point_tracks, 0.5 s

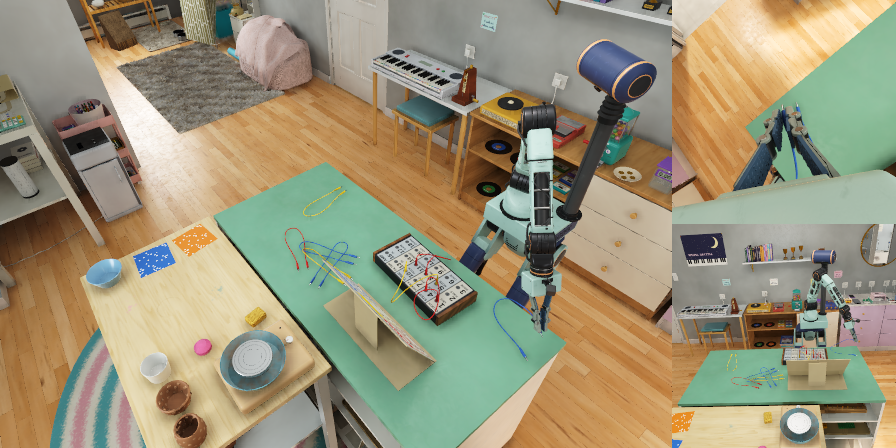R 639 315 1357, 14 94 32, -98 18 -11, 8. Base. Camera 1342, -6 -73 -68
0: (540.1, 289.9, 1.318)
1: (543.6, 323.0, 1.358)
2: (535.4, 324.8, 1.355)
base: (0.000, 0.000, 0.000)

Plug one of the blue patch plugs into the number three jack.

0: (517.7, 292.9, 1.306)
1: (512.9, 316.7, 1.386)
2: (506.9, 318.0, 1.383)
